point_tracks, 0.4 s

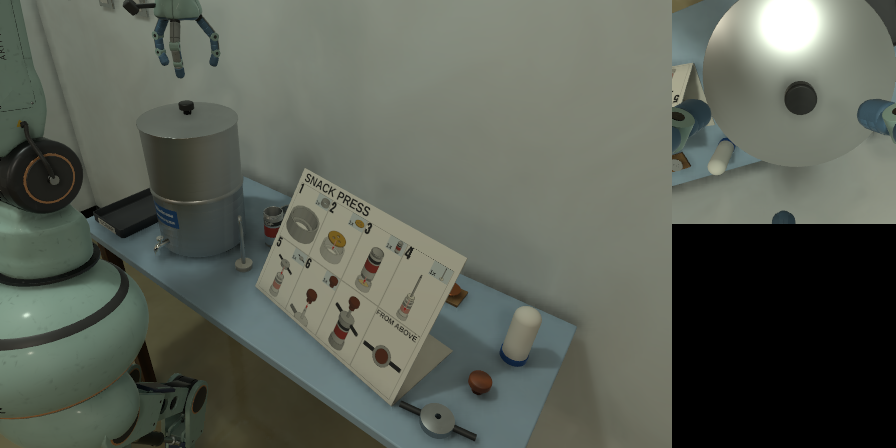R -320 -344 971, -3 83 56, -6 -56 83, 102, tips 0 -59 147, 51 29 147, -51 29 147. Base. Camera 727, 4 -83 -56
0: (176.0, 0.1, 0.904)
1: (178.7, 70.0, 0.921)
2: (190.7, 54.8, 1.022)
3: (0.000, -0.059, 0.147)
4: (0.051, 0.029, 0.147)
5: (-0.051, 0.029, 0.147)
base: (0.000, 0.000, 0.000)

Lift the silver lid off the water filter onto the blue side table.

0: (175.2, 6.0, 0.914)
1: (170.7, 73.9, 0.936)
2: (196.5, 60.5, 1.025)
3: (0.000, -0.056, 0.147)
4: (0.045, 0.025, 0.147)
5: (-0.045, 0.026, 0.147)
